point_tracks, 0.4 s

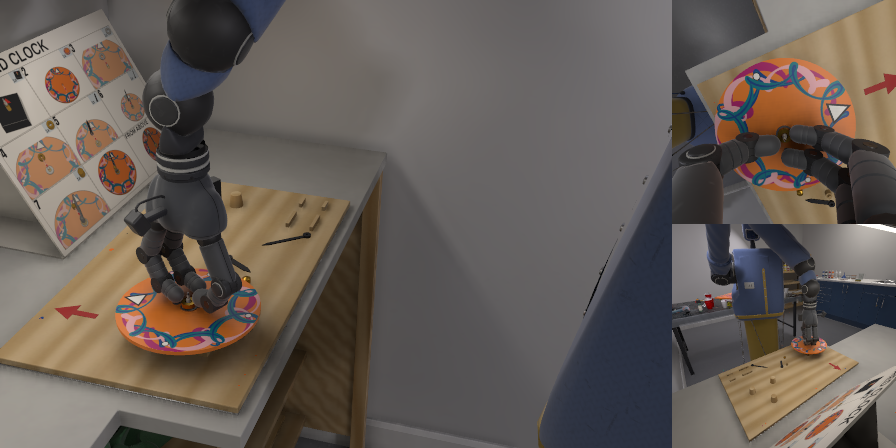R -179 95 986, -2 88 48, -76 -33 56, 5, tips 0 -16 159, 15 16 161, -15 8 160. Base. Camera 631, 3 -87 -49
0: (186.3, 214.3, 0.929)
1: (199.4, 302.1, 0.979)
2: (186.2, 294.5, 0.993)
3: (0.000, -0.016, 0.159)
4: (0.015, 0.016, 0.161)
5: (-0.015, 0.008, 0.160)
base: (0.000, 0.000, 0.000)

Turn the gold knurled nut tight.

0: (187.4, 215.5, 0.928)
1: (196.4, 303.7, 0.978)
2: (190.8, 295.8, 0.993)
3: (0.000, -0.011, 0.157)
4: (0.015, 0.011, 0.158)
5: (-0.015, 0.005, 0.158)
